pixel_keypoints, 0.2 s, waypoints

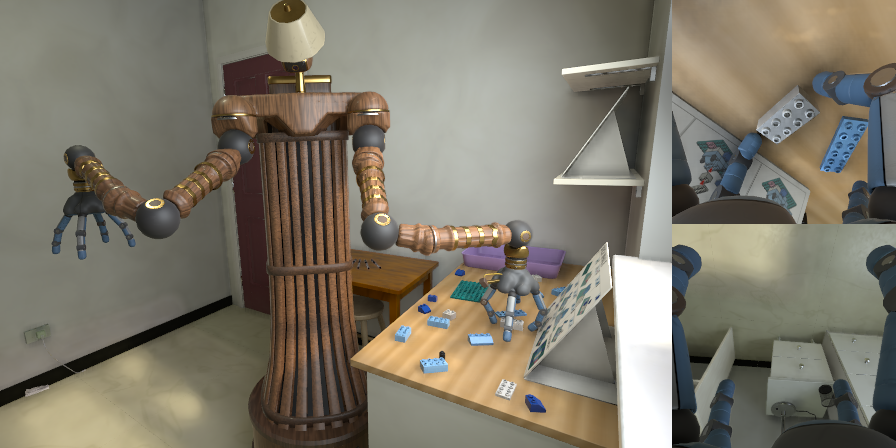R -790 71 1227, 4 98 20, 26 18 -95, 195, tips 0 -110 179, 109 0 179, 0 109 179, -109 0 179. L 549 305 1166, 4 98 19, -86 -7 50, 85, tips 0 52 179, 146 0 158, 0 -52 179, -146 0 158. Base. Camera 566, -4 -98 -20

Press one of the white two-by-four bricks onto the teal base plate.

R254477500 L676590501656640501693650501i500500500m500500500r500500500 B500500500
